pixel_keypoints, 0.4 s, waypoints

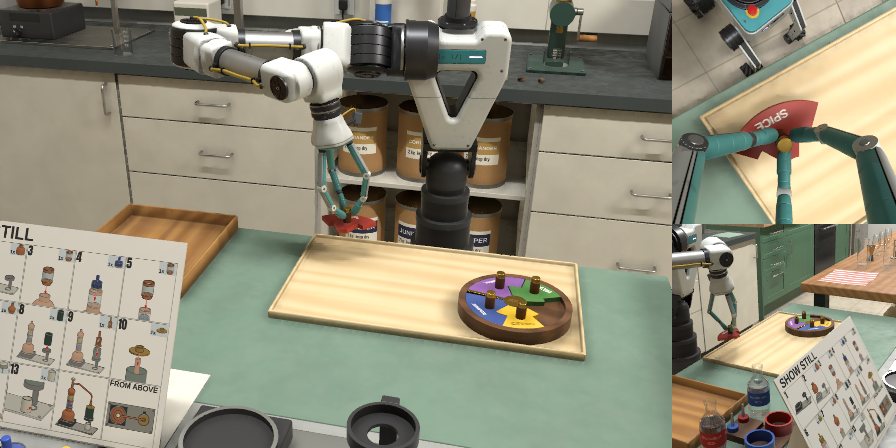R 23 -28 1548, 20 90 39, 30 32 -90, 14, tips 0 -14 199, 11 7 200, -12 7 200. Camera 1516, 1 -90 -43

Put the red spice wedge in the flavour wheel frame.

R531392470540475464542480471t500504499i496496498m505497498
